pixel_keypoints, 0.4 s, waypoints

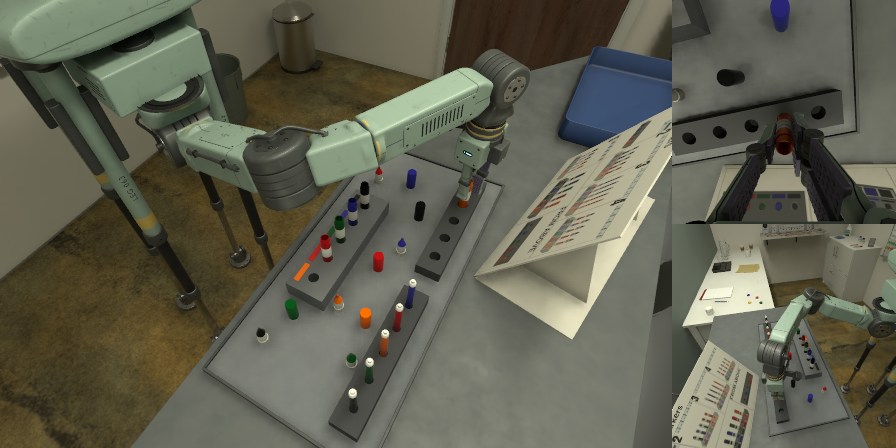R 265 -73 834, 5 62 78, 68 -59 43, 17. Base. Camera 707, -5 -62 -78

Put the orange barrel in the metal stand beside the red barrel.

R648320401629407415637395411 B500500500
